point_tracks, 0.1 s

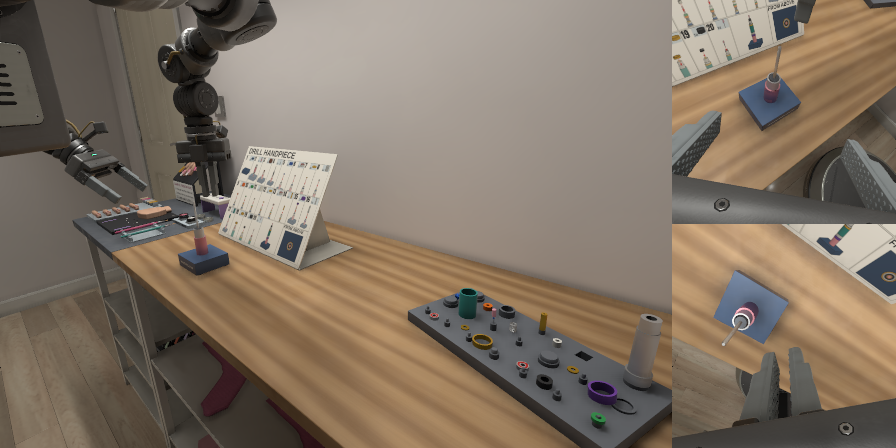R -300 -78 899, 5 95 30, 100 -4 -4, 11. L -497 -79 903, 77 61 18, -2 31 -95, 110. Camera 390, -5 -95 -31
0: (201.4, 139.1, 0.863)
1: (203.0, 190.6, 0.900)
2: (215.8, 190.0, 0.899)
10: (83.0, 158.0, 0.881)
11: (111.8, 196.9, 0.841)
12: (141.4, 184.4, 0.965)

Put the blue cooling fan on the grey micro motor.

0: (222.4, 139.0, 0.840)
1: (220.9, 191.7, 0.880)
2: (238.6, 191.4, 0.872)
10: (83.1, 157.9, 0.880)
11: (112.0, 196.9, 0.841)
12: (141.6, 184.3, 0.964)
